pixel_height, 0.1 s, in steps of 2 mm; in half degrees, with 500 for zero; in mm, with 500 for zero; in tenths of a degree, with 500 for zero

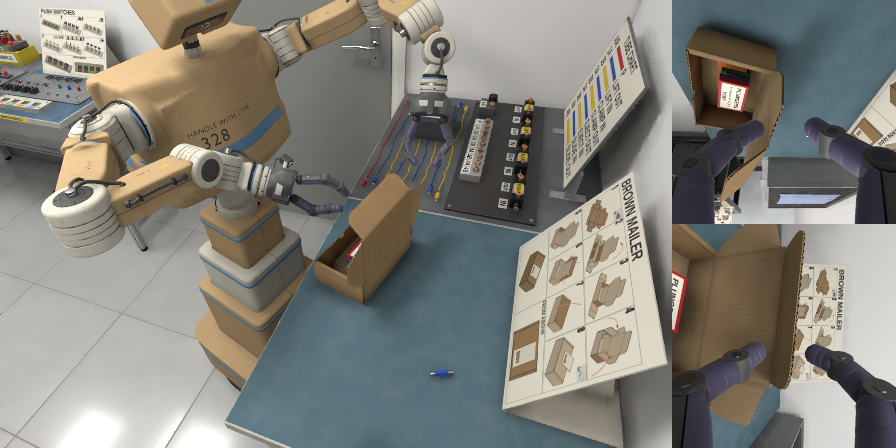R -37 556 655, 94 35 -6, 34 -93 -16, 31, tips 0 -23 146, 0 25 146. L 160 573 803, -13 87 -48, 97 1 -25, 31, tips 0 24 146, 0 -23 147. Base. Camera 1643, -5 69 73, 100 8 0

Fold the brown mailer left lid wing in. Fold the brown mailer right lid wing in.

R334203546489492513501t500499501i500499500 L424159535500500500501t500500500i500500500 B500500500
